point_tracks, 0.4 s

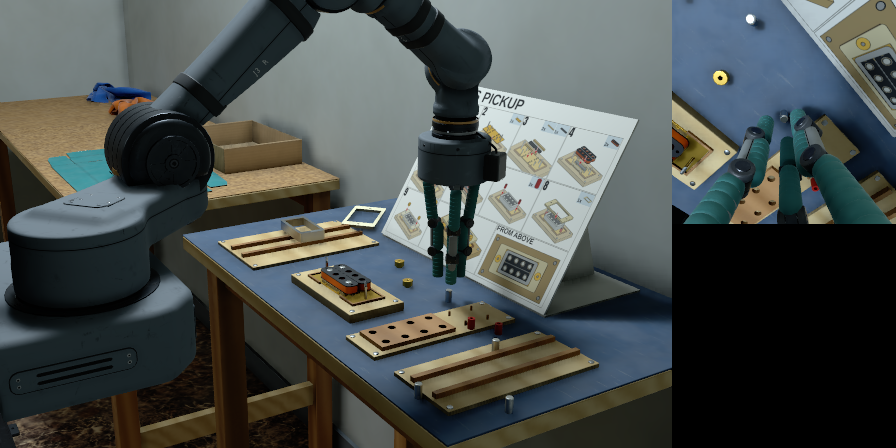R 164 67 1232, 0 95 31, 88 -15 46, 21. Base. Camera 493, -1 -95 -31
0: (451.8, 189.2, 1.196)
1: (437.0, 271.8, 1.223)
2: (460.2, 266.8, 1.242)
base: (0.000, 0.000, 0.000)

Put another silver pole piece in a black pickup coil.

0: (451.4, 203.6, 1.202)
1: (436.6, 285.3, 1.230)
2: (459.8, 280.2, 1.248)
